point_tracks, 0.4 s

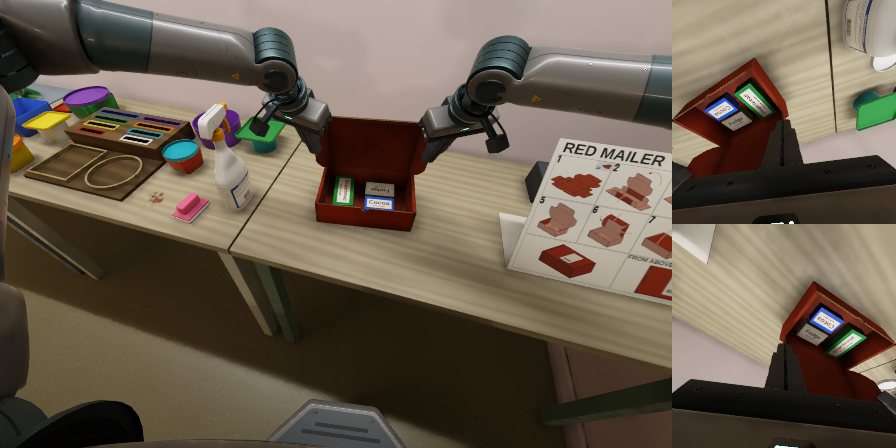R 220 -160 650, -6 23 97, -97 22 -11, 2. L -52 -187 674, 18 25 95, -87 -41 28, 2. Base. Camera 1351, 0 -65 -76
0: (451.6, 126.3, 0.533)
1: (432.1, 154.7, 0.651)
2: (423.6, 156.4, 0.649)
10: (299.2, 116.6, 0.560)
11: (310.4, 145.5, 0.677)
12: (317.8, 148.5, 0.671)
base: (0.000, 0.000, 0.000)

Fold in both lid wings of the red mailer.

0: (433.7, 125.7, 0.535)
1: (423.0, 155.5, 0.651)
2: (414.4, 155.0, 0.652)
10: (315.4, 116.9, 0.554)
11: (318.3, 147.0, 0.671)
12: (326.3, 147.9, 0.669)
